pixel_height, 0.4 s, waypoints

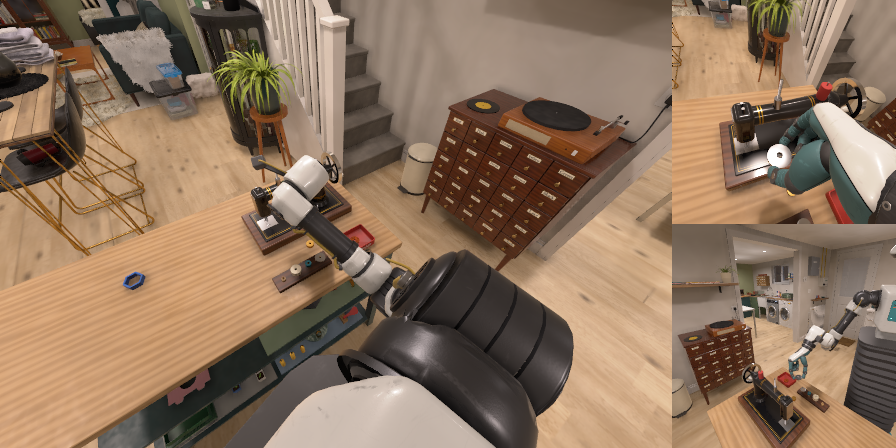R -149 511 532, -43 90 2, 6 0 100, 19, tips 15 21 124, 15 66 125, 7 43 69, -10 41 61, -21 39 56. Base. Head -49 49. Camera 731, 0 76 66, 100 0 0

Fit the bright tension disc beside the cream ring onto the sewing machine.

R276162278500525500485t500505499i501495499m500500500r500500500l501500500 B500500500
